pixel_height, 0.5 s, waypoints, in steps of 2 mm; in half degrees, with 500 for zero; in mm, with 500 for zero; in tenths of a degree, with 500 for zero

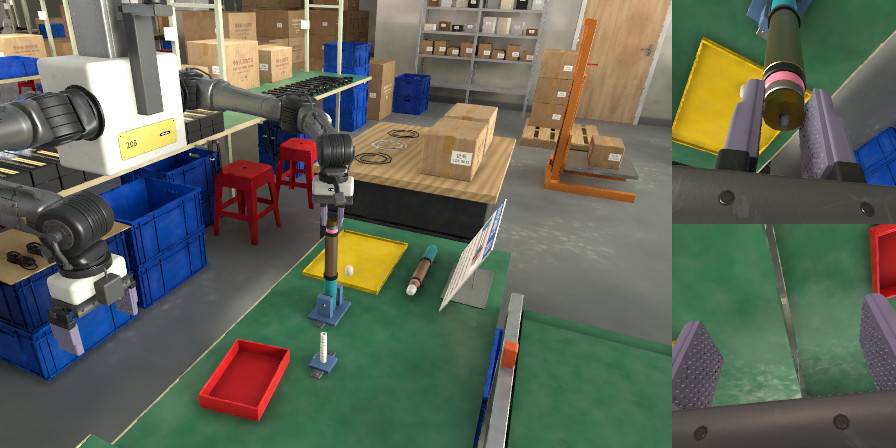R -352 462 578, 0 100 0, 40 0 92, 94. L 5 480 1021, 0 100 0, -100 0 6, 27. Base. Camera 1496, 1 44 90, 100 -3 0

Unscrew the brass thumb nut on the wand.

R099323517 L331218508500547500506 B500500500
